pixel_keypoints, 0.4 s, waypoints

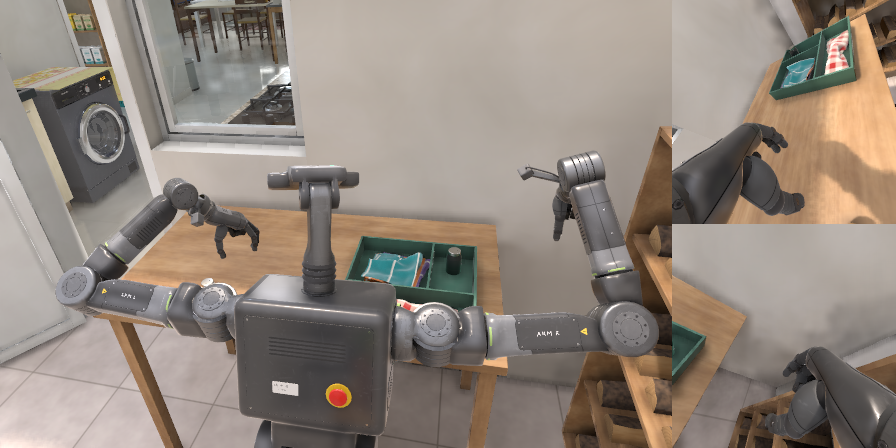R 526 6 1095, 7 85 53, 45 -50 74, 39, tips 15 9 124, 15 84 126, 6 43 74, -10 41 66, -22 39 59. L -264 69 1254, 7 84 54, -92 27 -30, 69, tips 15 -5 125, 23 -89 126, 6 -89 126, -10 -40 66, -22 -39 60. Base. Camera 1605, -6 -84 -53

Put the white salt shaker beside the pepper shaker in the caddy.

R730435500719511502721494498t500501500i500500500m500500500r500500500l501500500 L378492495369556494404541496t500500500i500500500m500500500r500500500l500500500 B500500500
